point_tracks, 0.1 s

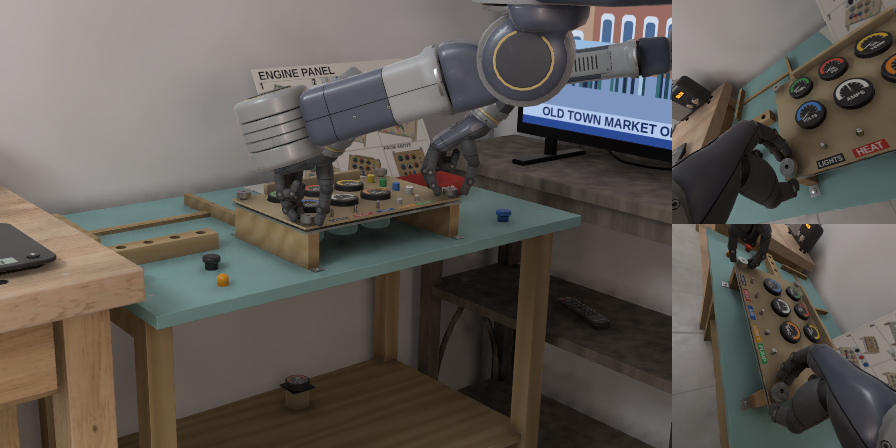R 210 -66 1733, 0 96 27, -99 -3 11, 33, tips 15 23 124, 24 71 125, 6 70 125, -10 40 66, -21 39 59. L -46 -15 1547, -1 96 27, 76 18 -62, 32, tips 15 -23 124, 23 -70 126, 7 -70 126, -10 -40 66, -22 -39 59. Base. Camera 500, 1 -96 -27
0: (452.1, 122.0, 1.700)
1: (464.4, 187.3, 1.730)
2: (435.4, 186.5, 1.735)
3: (0.015, 0.023, 0.124)
4: (0.024, 0.071, 0.125)
5: (0.006, 0.070, 0.125)
6: (-0.010, 0.040, 0.066)
7: (-0.021, 0.039, 0.059)
10: (306.7, 141.3, 1.514)
11: (318.9, 216.4, 1.531)
12: (295.2, 210.8, 1.563)
13: (0.015, -0.023, 0.124)
14: (0.023, -0.070, 0.126)
15: (0.007, -0.070, 0.126)
16: (-0.010, -0.040, 0.066)
17: (-0.022, -0.039, 0.059)
base: (0.000, 0.000, 0.000)

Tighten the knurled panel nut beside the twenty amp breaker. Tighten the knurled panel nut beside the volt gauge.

0: (452.4, 122.0, 1.699)
1: (463.2, 186.4, 1.737)
2: (435.7, 187.5, 1.727)
4: (0.024, 0.072, 0.125)
10: (307.0, 141.9, 1.515)
11: (321.3, 216.0, 1.538)
12: (292.7, 212.2, 1.558)
14: (0.024, -0.071, 0.126)
17: (-0.021, -0.039, 0.060)
